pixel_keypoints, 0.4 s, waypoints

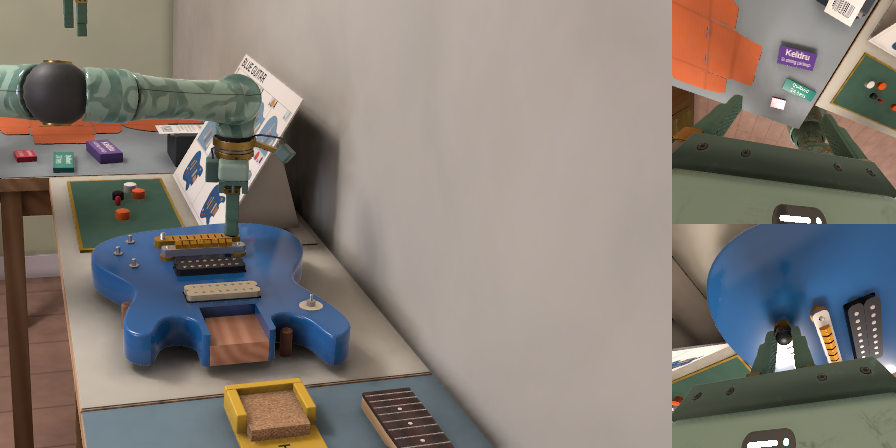R -174 1 1557, -7 94 34, 10 35 -93, 21. L -585 -443 2097, -7 94 34, 47 33 -82, 110. Base. Camera 627, 7 -94 -34

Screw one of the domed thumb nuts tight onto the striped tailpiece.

R398397500404496496388503504 L239132500247212500234198500
